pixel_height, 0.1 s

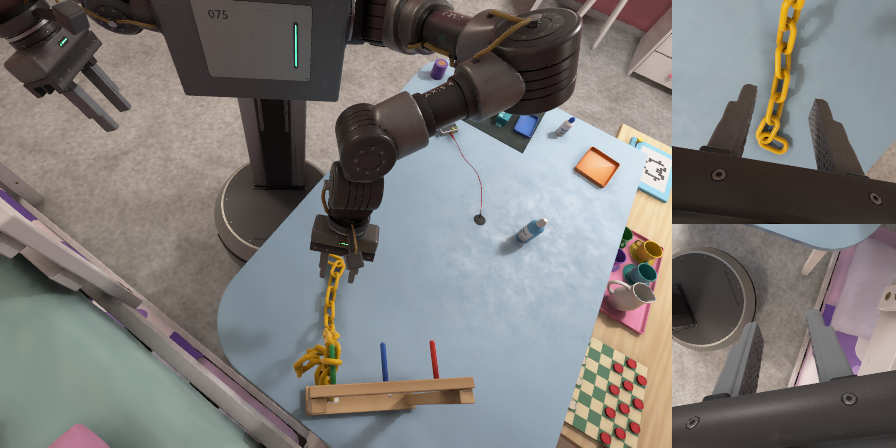R -299 432 396, 38 91 -14, -9 -12 -99, 36. L 63 641 225, -4 94 -34, -98 2 18, 44. Base. Camera 793, 8 89 46, 100 -9 0

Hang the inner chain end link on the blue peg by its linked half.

R113112360 L338267106499504502500 B500500500
